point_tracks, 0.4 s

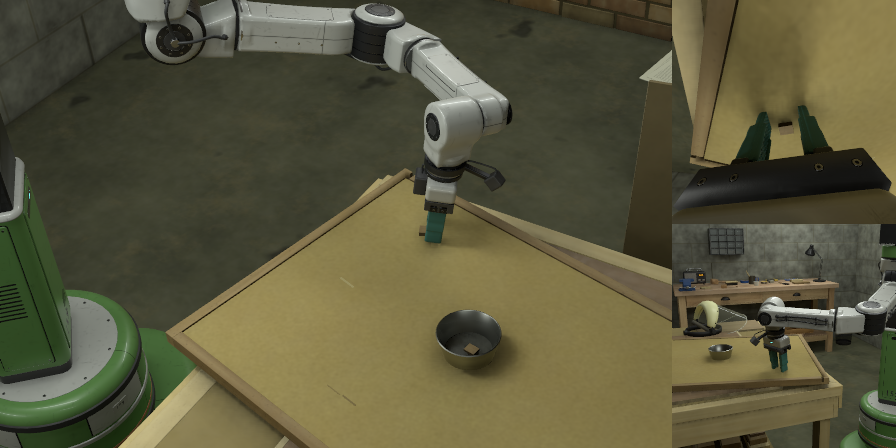R 172 5 1856, -6 75 66, -14 65 -75, 38. Camera 1258, -8 -76 -64
0: (442.5, 172.0, 1.776)
1: (434.7, 215.1, 1.877)
2: (432.5, 236.8, 1.834)

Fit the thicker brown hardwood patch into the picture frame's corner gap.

0: (442.6, 172.1, 1.776)
1: (434.7, 216.2, 1.875)
2: (432.7, 235.7, 1.836)
